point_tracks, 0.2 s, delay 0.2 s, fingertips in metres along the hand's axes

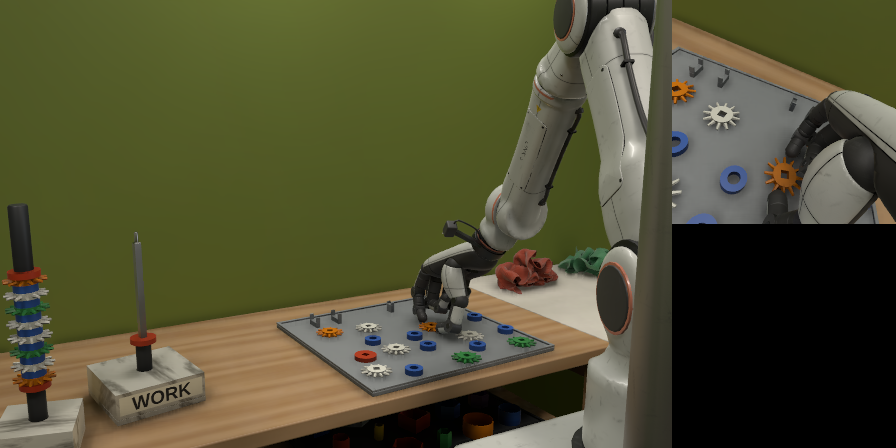R 183 201 1288, -23 97 8, -38 -17 91, 29, tips 23 32 157, 23 102 158, 9 62 105, -14 57 94, -30 55 84. Base. Camera 448, -1 -98 -19
0: (444.9, 267.2, 1.278)
1: (436.4, 331.3, 1.265)
2: (423.6, 323.5, 1.310)
3 thumb: (0.023, 0.032, 0.157)
4 index: (0.023, 0.102, 0.158)
5 middle: (0.009, 0.062, 0.105)
6 ring: (-0.014, 0.057, 0.094)
7 little: (-0.030, 0.055, 0.084)
base: (0.000, 0.000, 0.000)

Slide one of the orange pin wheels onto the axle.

0: (444.8, 270.1, 1.279)
1: (435.8, 333.9, 1.268)
2: (423.9, 326.5, 1.309)
3 thumb: (0.023, 0.032, 0.156)
4 index: (0.024, 0.098, 0.157)
6 ring: (-0.014, 0.058, 0.093)
7 little: (-0.030, 0.056, 0.083)
